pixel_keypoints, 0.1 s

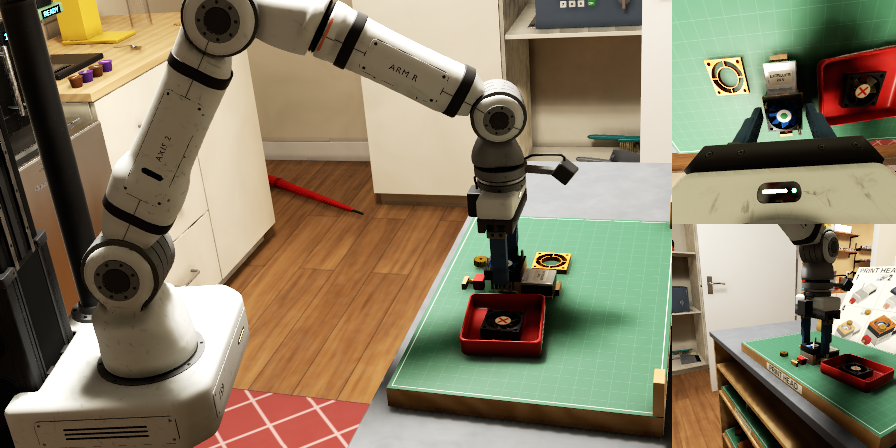R 237 55 1293, 12 90 41, -34 43 -84, 62. Camera 685, -12 -90 -42

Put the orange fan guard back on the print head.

R663435498
